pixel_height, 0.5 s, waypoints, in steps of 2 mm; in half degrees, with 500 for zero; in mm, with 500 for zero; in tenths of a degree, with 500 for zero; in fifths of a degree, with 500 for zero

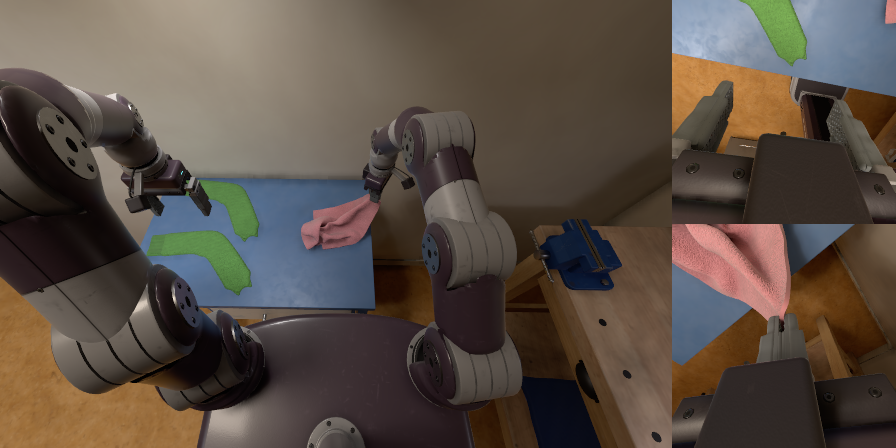R 123 695 531, 0 100 0, 49 0 87, 3. L -332 495 348, 0 100 0, 100 0 0, 94. Base. Head 0 58. Camera 1638, 0 85 53, 100 0 0

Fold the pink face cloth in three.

R374196472500500500502 L181207572 B500501499
